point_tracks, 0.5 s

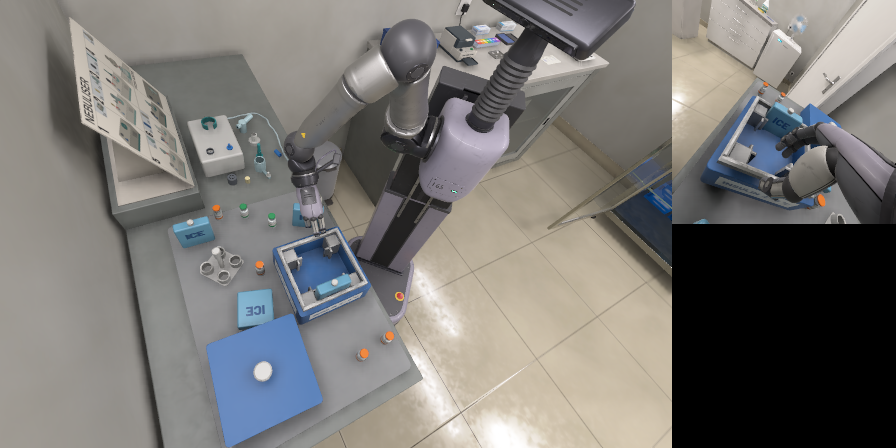R -46 -3 783, 6 52 85, 15 84 -52, 38, tips 13 14 105, 20 64 105, 5 65 105, -9 34 55. Base. Camera 806, 15 -54 -83
0: (311.6, 193.7, 0.681)
1: (316.1, 212.5, 0.798)
2: (318.8, 231.2, 0.768)
3: (0.013, 0.014, 0.105)
4: (0.020, 0.064, 0.105)
5: (0.005, 0.065, 0.105)
6: (-0.009, 0.034, 0.055)
base: (0.000, 0.000, 0.000)

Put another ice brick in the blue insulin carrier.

0: (301.9, 169.8, 0.735)
1: (309.0, 191.4, 0.852)
2: (308.0, 208.1, 0.821)
5: (0.005, 0.064, 0.106)
